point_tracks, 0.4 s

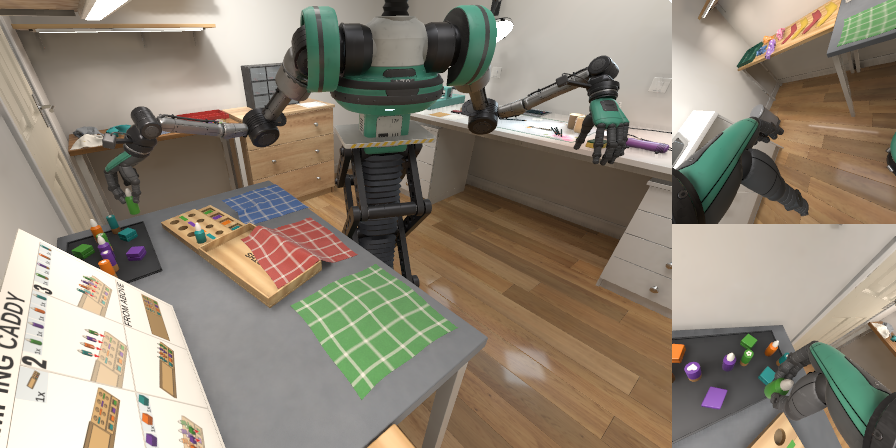R -565 -71 849, 2 91 42, -98 -6 18, 18, tips 16 27 124, 23 59 125, 6 61 125, -10 42 56, -22 41 51. L 692 -197 856, 2 85 52, 17 -52 84, 96, tips 15 12 123, 21 -106 124, 4 -106 125, -13 -107 122, -28 -104 102. Base. Camera 512, -2 -85 -52
0: (113.8, 153.0, 0.799)
1: (134.1, 197.4, 0.846)
2: (122.0, 196.8, 0.853)
3: (0.016, 0.027, 0.124)
4: (0.023, 0.059, 0.125)
5: (0.006, 0.061, 0.125)
6: (-0.010, 0.042, 0.056)
7: (-0.022, 0.041, 0.051)
10: (605.9, 105.5, 0.793)
11: (576.5, 144.8, 0.905)
12: (598.3, 158.6, 0.807)
13: (0.015, 0.012, 0.123)
14: (0.021, -0.106, 0.124)
15: (0.004, -0.106, 0.125)
16: (-0.013, -0.107, 0.122)
17: (-0.028, -0.104, 0.102)
base: (0.000, 0.000, 0.000)

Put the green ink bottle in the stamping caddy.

0: (146.7, 150.0, 0.856)
1: (163.5, 191.2, 0.906)
2: (156.1, 191.4, 0.908)
3: (0.017, 0.045, 0.119)
4: (0.022, 0.051, 0.122)
5: (0.005, 0.051, 0.121)
6: (-0.011, 0.042, 0.056)
7: (-0.021, 0.041, 0.051)
10: (605.9, 105.5, 0.793)
11: (576.6, 144.9, 0.905)
12: (598.3, 158.6, 0.807)
